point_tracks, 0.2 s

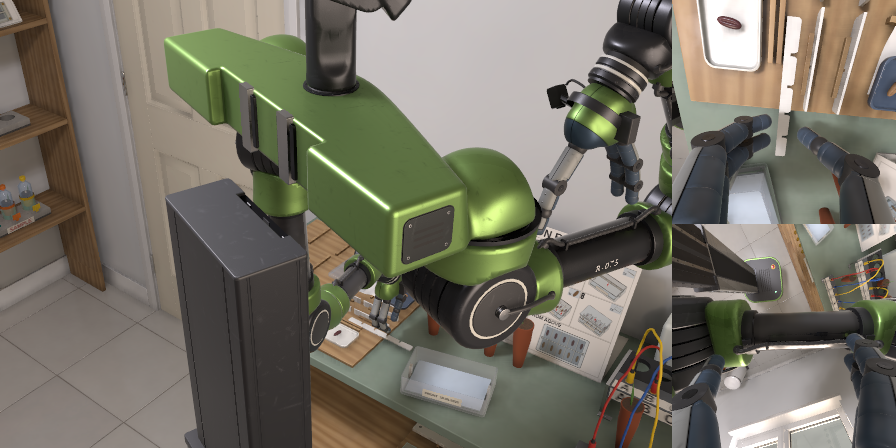R 298 -23 936, 0 85 53, 85 -28 45, 126, tips 0 -75 146, 12 74 147, -12 74 147. L 129 236 1894, 0 85 53, 61 -42 67, 28, tips 0 23 145, 12 -22 146, -12 -22 147. Base. Camera 2128, 0 -84 -54
0: (601.0, 112.4, 0.871)
1: (538.4, 221.4, 0.903)
2: (624.3, 188.2, 0.968)
3: (0.000, -0.075, 0.146)
4: (0.012, 0.074, 0.147)
5: (-0.012, 0.074, 0.147)
10: (389.7, 280.2, 1.830)
11: (393.3, 315.1, 1.910)
12: (382.3, 325.0, 1.878)
13: (0.000, 0.023, 0.145)
14: (0.012, -0.022, 0.146)
15: (-0.012, -0.022, 0.147)
base: (0.000, 0.000, 0.000)

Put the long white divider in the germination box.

0: (601.0, 112.3, 0.872)
1: (538.5, 221.2, 0.903)
2: (624.3, 188.1, 0.969)
10: (393.4, 290.3, 1.843)
11: (396.2, 325.6, 1.920)
12: (385.1, 335.1, 1.887)
13: (0.000, 0.024, 0.146)
